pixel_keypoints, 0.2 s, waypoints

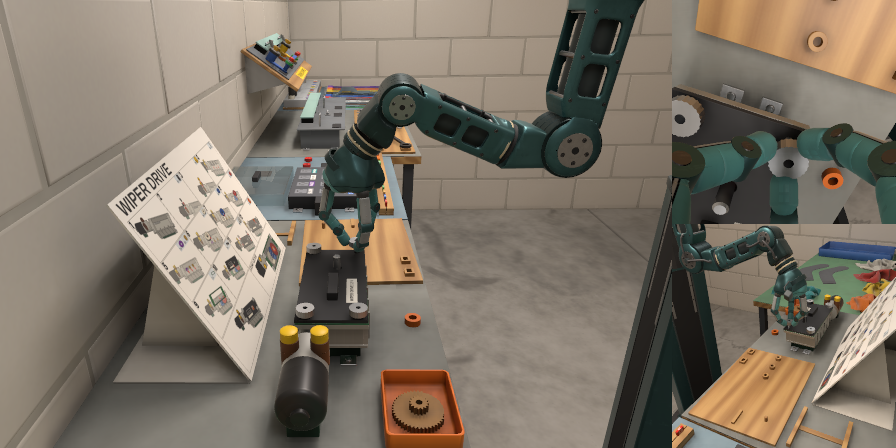R 31 24 870, 2 92 39, 98 6 -19, 19, tips 0 -14 152, 16 9 151, -18 10 152. Base. Camera 1329, -2 -92 -39

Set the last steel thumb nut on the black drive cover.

R517425504510526502524527505t500512494i486493493m516490491 B500500500
